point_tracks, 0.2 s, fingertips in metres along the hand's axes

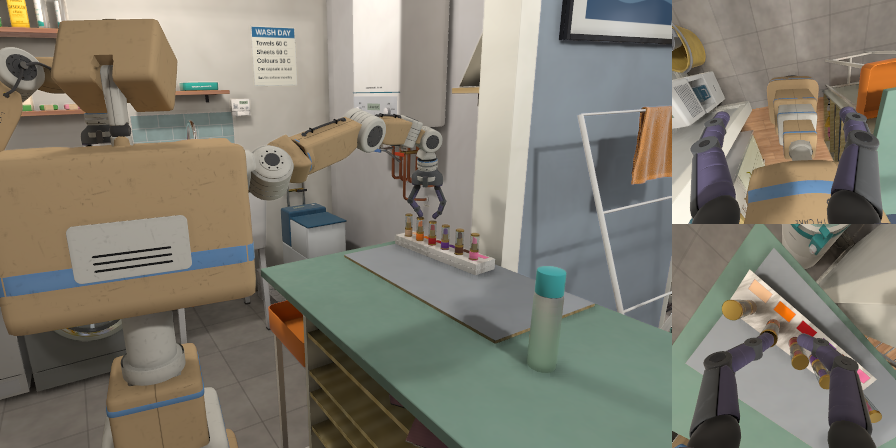R 281 -32 1446, 8 90 43, 94 8 -34, 27, tips 0 -20 144, 0 23 147. L -606 -114 1244, 2 96 27, 93 -12 34, 126, tips 0 75 146, 0 -74 147. Base. Camera 501, -2 -96 -27
0: (426.3, 176.1, 1.394)
1: (418.5, 212.2, 1.453)
2: (433.7, 213.2, 1.438)
3 thumb: (0.000, -0.020, 0.144)
4 index: (0.000, 0.023, 0.147)
10: (99.6, 134.2, 1.211)
11: (136.5, 177.6, 1.268)
12: (76.1, 182.4, 1.219)
13 thumb: (0.000, 0.075, 0.146)
14 index: (0.000, -0.074, 0.147)
base: (0.000, 0.000, 0.000)

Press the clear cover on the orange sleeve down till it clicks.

0: (425.8, 181.5, 1.398)
1: (417.5, 217.3, 1.458)
2: (434.2, 218.5, 1.440)
3 thumb: (0.000, -0.025, 0.146)
10: (100.0, 134.3, 1.211)
11: (136.8, 177.8, 1.269)
12: (76.4, 182.5, 1.219)
